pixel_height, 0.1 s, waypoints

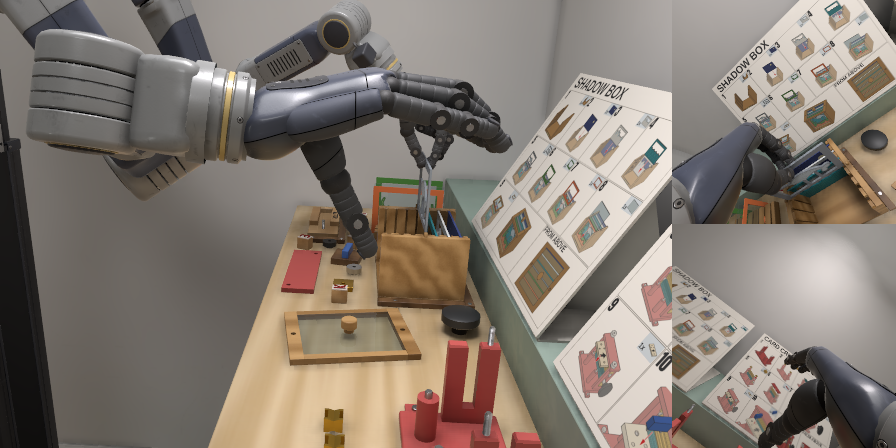R 67 113 429, 70 71 9, 70 -71 8, 96, tips 15 -12 123, 21 106 124, 4 106 125, -13 107 122, -28 104 102. L 149 194 925, 12 99 1, -99 12 6, 0, tips 15 -39 124, 24 -53 126, 6 -52 125, -10 -43 56, -22 -41 51. Base. Camera 406, 1 31 95, 100 -3 0

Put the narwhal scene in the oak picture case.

R421188293r500500500 L426162206t501487495i498506497m500506497r500500499l501501501 B500500500
